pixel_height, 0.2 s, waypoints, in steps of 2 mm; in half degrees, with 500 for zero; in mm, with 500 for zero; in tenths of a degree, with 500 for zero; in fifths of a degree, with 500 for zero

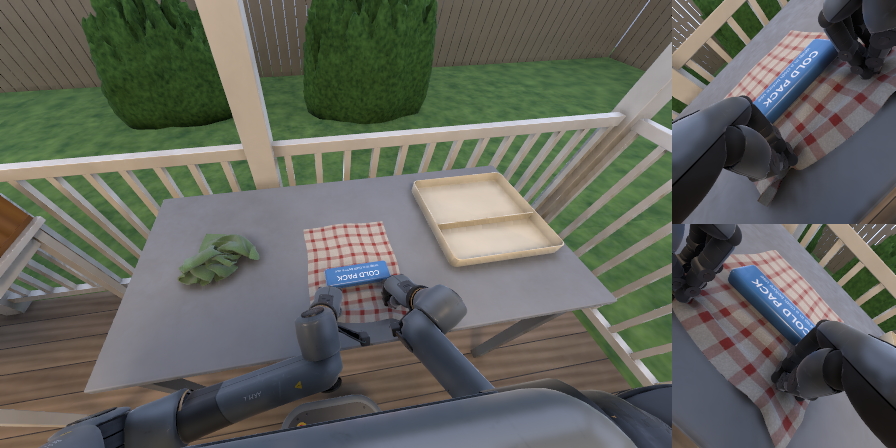R 149 660 269, 0 100 -1, -34 1 94, 0, tips 15 48 123, 24 52 125, 6 51 125, -13 47 121. L -5 658 241, 2 100 0, -7 0 -100, 0, tips 12 -47 122, 23 -43 122, 6 -53 126, -13 -48 121. Base. Head -8 50. Camera 1477, 0 77 64, 100 0 0

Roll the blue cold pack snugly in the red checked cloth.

R391303411500499500502t502490501i500504499m500506500r499509500 L333312408499499500500t510466479i499519489m500515492r499500500 B500500500
